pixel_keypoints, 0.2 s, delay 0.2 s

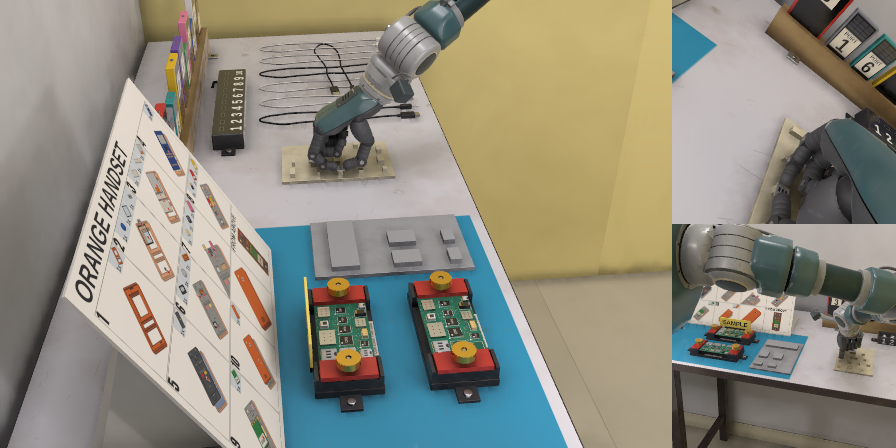R 6 -85 1255, 1 85 53, -100 2 -1, 1, tips 18 35 107, 19 57 109, 7 44 74, -10 40 66, -22 39 60. Base. Camera 616, -2 -84 -54

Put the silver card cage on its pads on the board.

R502312499508416499498416499t500501499i500498499m500500497r499500497l501500498 B500500500
